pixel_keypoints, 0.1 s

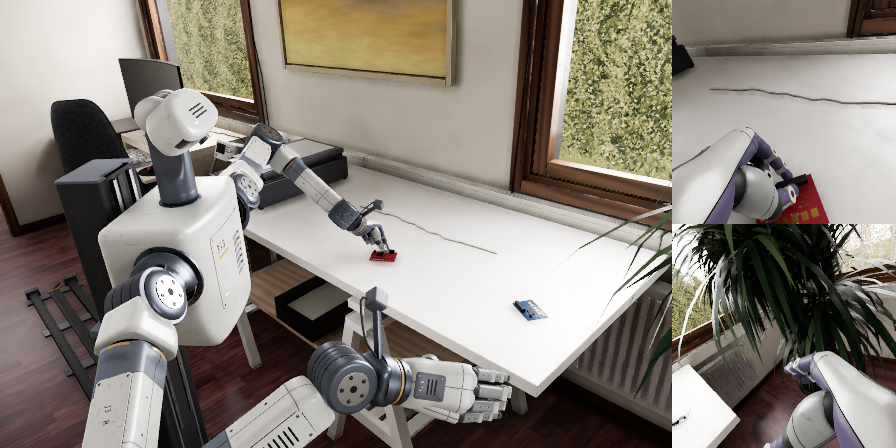R 188 221 753, 45 19 87, 88 9 -47, 96, tips 15 -12 123, 21 106 124, 4 106 125, -13 107 122, -28 104 102. L 159 80 1605, 52 81 26, -21 42 -88, 0, tips 17 -36 124, 17 -55 125, 7 -44 70, -10 -40 62, -21 -40 56. Base. Camera 1526, -7 -90 -42

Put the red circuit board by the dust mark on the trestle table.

R603729499 L529481498547530498548526498t499498499i500503499m500500497r500500497l500500498 B500500500
